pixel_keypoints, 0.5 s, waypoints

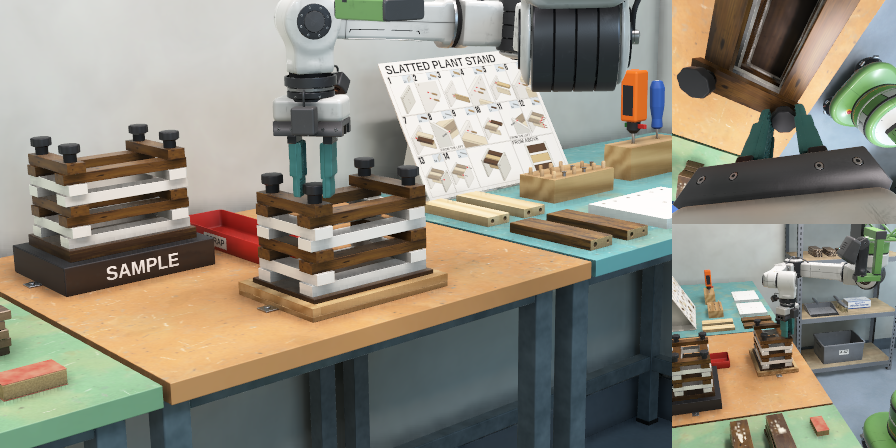R -30 -50 1518, 3 97 24, 97 3 -25, 30. Base. Camera 1280, -3 -97 -23

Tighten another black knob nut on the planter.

R474311500452442503504444497 B500500500
